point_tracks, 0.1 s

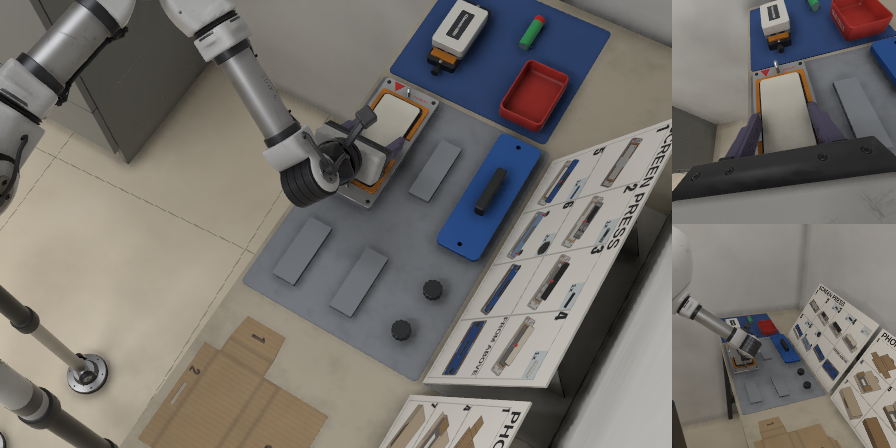R 66 -142 1443, 46 -36 81, 85 45 -28, 65. Base. Camera 1278, -6 -43 -90
0: (342.3, 156.3, 1.345)
1: (353.6, 122.4, 1.454)
2: (399.5, 145.2, 1.431)
base: (0.000, 0.000, 0.000)

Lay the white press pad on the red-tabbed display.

0: (342.4, 156.4, 1.345)
1: (350.2, 120.8, 1.457)
2: (403.2, 147.1, 1.429)
